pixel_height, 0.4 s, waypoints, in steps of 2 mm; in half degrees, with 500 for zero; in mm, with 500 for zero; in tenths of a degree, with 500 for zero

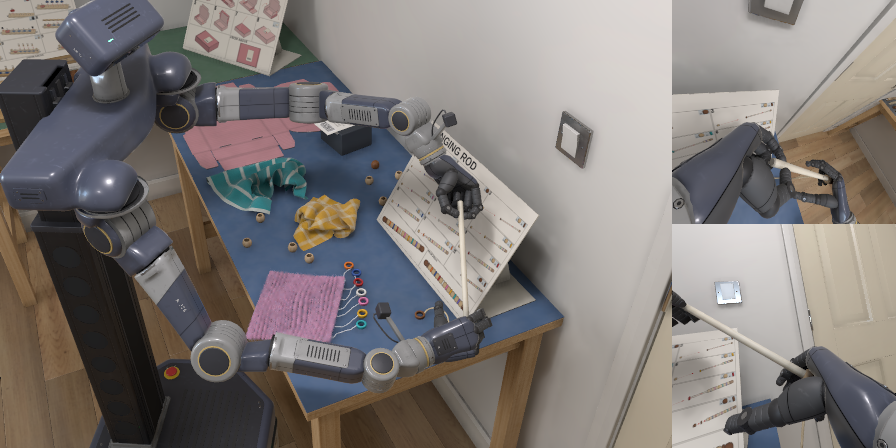R 251 1049 986, 53 40 75, 78 -57 -25, 57, tips 60 -13 115, 21 62 126, 4 56 125, -10 38 61, -15 24 70. L 229 900 1113, -6 58 -81, -89 -40 -23, 1, tips 17 -34 106, 19 -56 108, 7 -45 63, -10 -42 56, -22 -41 52. Base. Camera 1953, -1 63 78, 100 2 0

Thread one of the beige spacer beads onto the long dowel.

R472317452500500500500t500500501m500500499r501501494l502500499 L459220526500500500499t500496498i501505497m500501500r500501500l501501500 B500500500
